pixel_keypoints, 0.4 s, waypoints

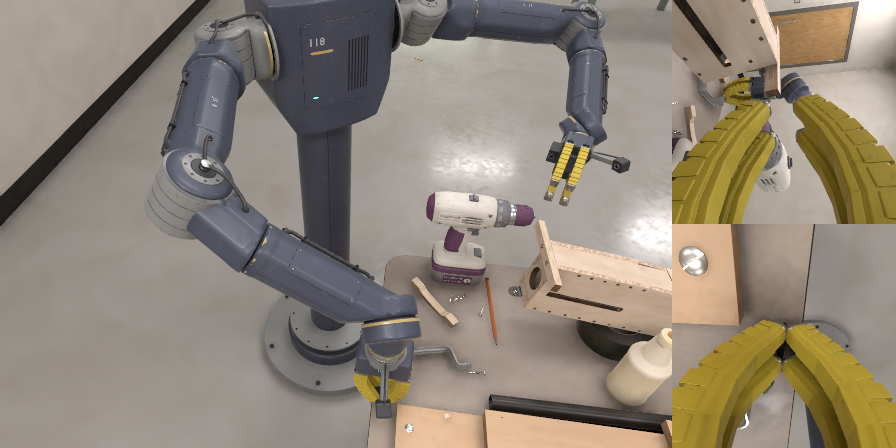R 83 314 886, 1 71 70, -98 -14 15, 0. L 439 -63 933, -50 62 -60, -2 -70 -71, 17. Camera 852, -1 -71 -70

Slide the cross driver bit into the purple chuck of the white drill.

R543706497545758494534750500 L733402500723442502718460498
